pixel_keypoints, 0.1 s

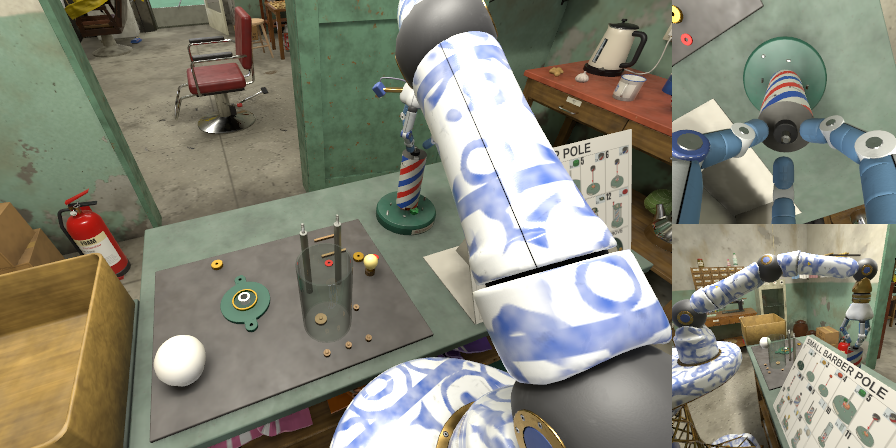R 180 -185 761, 2 75 66, 61 -53 58, 30, tips 0 -23 146, 20 11 146, -20 11 146. Base. Camera 589, -1 -75 -66

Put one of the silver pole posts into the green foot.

R587275467574369463583352478t500494500i505503500m495503500 B500500500
